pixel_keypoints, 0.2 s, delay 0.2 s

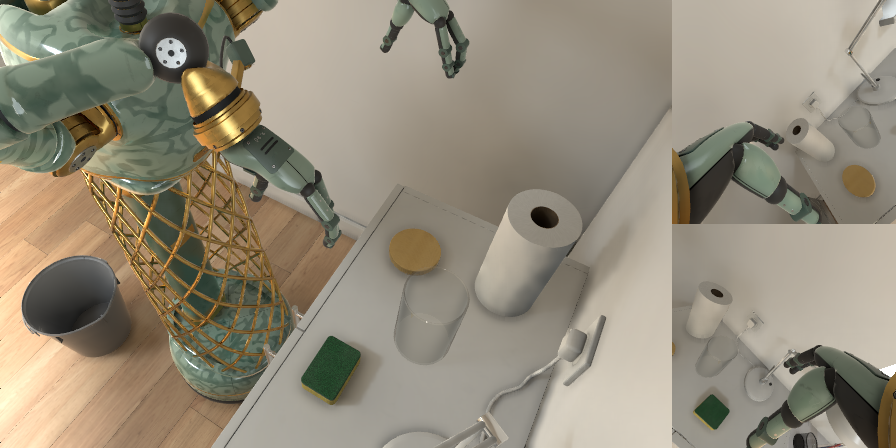R -46 -12 545, 0 59 81, 85 42 -31, 81, tips 13 -10 103, 18 89 104, 3 90 105. L 112 -225 687, 0 59 81, -85 -42 30, 81, tips 13 10 103, 18 -89 104, 3 -89 105. Camera 848, 0 -59 -81

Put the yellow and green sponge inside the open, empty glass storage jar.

R456436581431507569503564572 L594130500
